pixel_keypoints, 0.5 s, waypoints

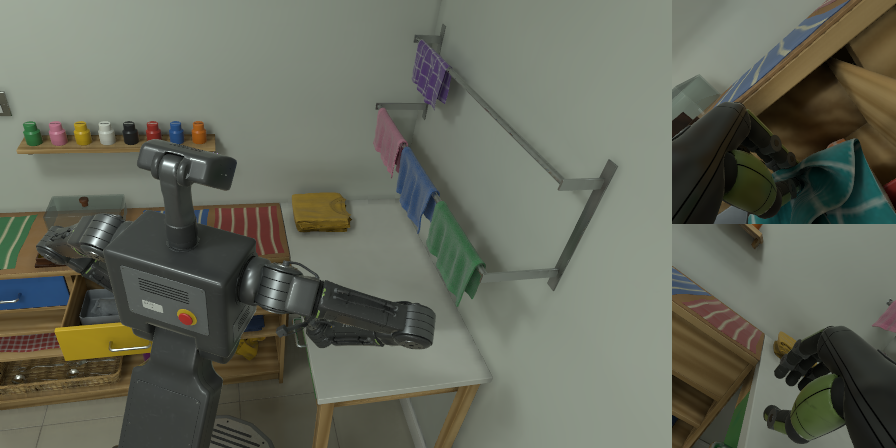R -116 236 1514, -24 24 94, -15 -97 21, 30, tips 15 25 124, 21 69 125, 4 69 125, -12 70 122, -28 71 109. L -616 226 1751, -15 43 89, 8 90 -43, 1, tips 12 -29 124, 23 -43 123, 5 -47 126, -12 -48 122, -27 -56 108. Base. Camera 1383, 10 -79 -60

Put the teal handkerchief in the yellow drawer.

R469607500463627499461599501t500500500i500499500m500500500r500499500l500500500 L321577507327598507327594505t504480493i497508496m500506497r500500500l500500500 B500500500
